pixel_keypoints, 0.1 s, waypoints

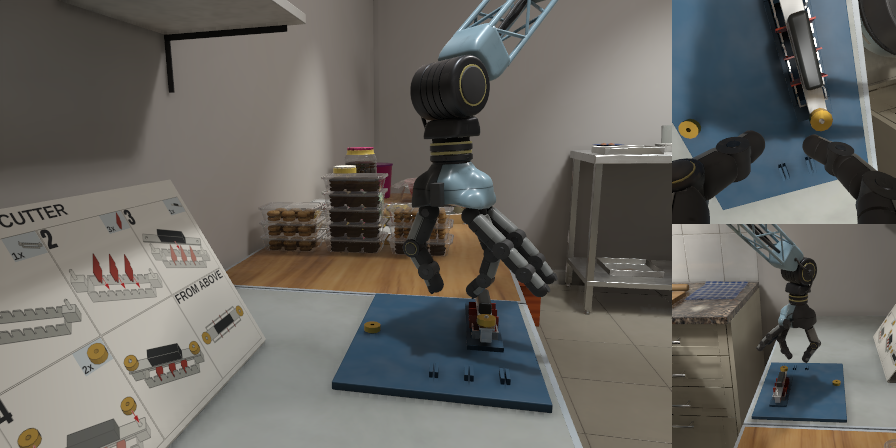R 177 84 720, 6 98 16, 83 4 -55, 35, tips 0 -30 176, 30 124 157, 0 28 178, -30 125 157. Camera 334, -2 -98 -19

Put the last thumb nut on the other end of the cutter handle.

R567463538555572550581585527t500500500i500500500m500500500r500500500
